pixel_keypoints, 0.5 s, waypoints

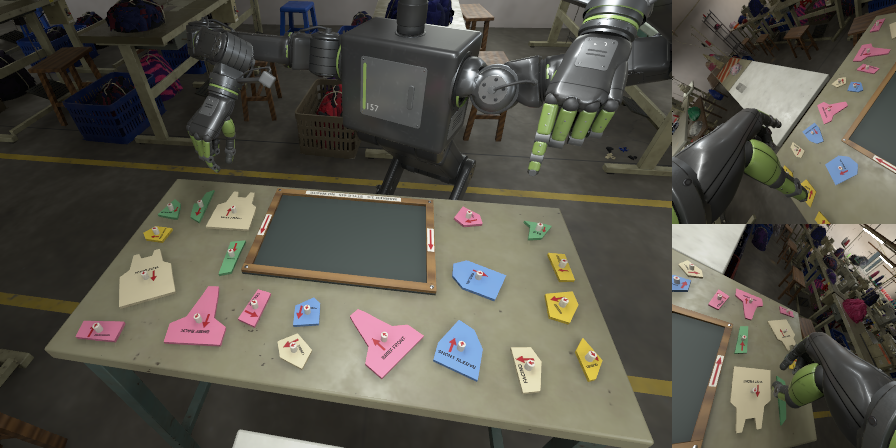R -247 -133 812, 1 74 67, -53 57 -63, 10, tips 15 29 123, 15 64 124, 6 44 73, -10 40 65, -21 39 59. L 288 -107 515, 3 73 69, 55 -59 60, 72, tips 15 12 123, 16 -105 124, 6 -44 74, -10 -40 66, -22 -39 60. Base. Camera 608, -3 -73 -69

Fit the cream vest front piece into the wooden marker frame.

R382399614398457604387470601t500498500i500503501m500500500r500500501l500500501 L743249500713361500699407500t500500500i500500500m500500500r500500500l500500500 B500500500
